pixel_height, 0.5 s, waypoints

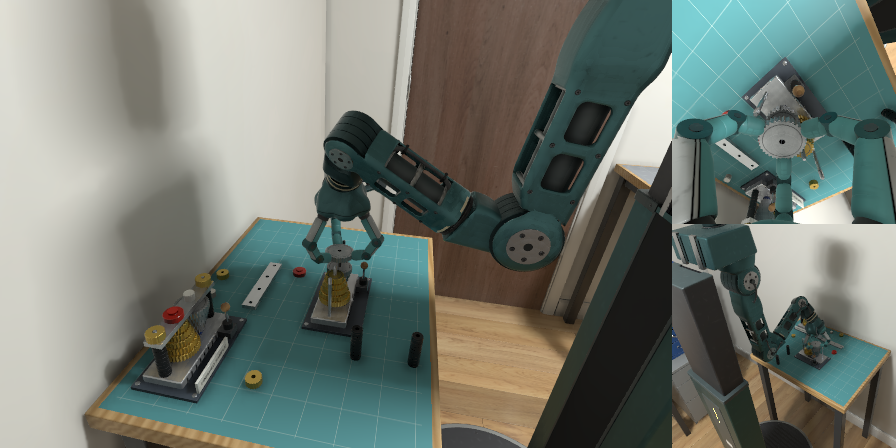R 18 370 577, 1 100 0, 15 0 -99, 45, tips 0 -32 138, 25 14 136, -27 16 137. Base. Camera 461, 1 47 88, 100 -3 0

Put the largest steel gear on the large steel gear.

R339265070500500500486t500513494i486492493m516491491 B500500500
